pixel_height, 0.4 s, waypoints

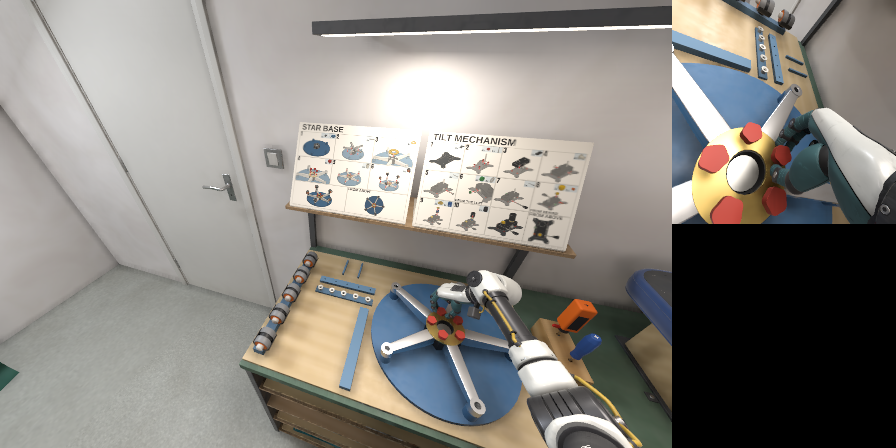R 358 706 480, 0 100 -1, -67 0 75, 24, tips 15 28 124, 24 67 125, 7 67 125, -10 40 66, -21 39 60. Base. Head -13 35. Camera 817, 0 58 82, 100 0 0

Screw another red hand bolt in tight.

R441310110501481500480t504534485i498483494m499485493r500500497l501500497 B500500500
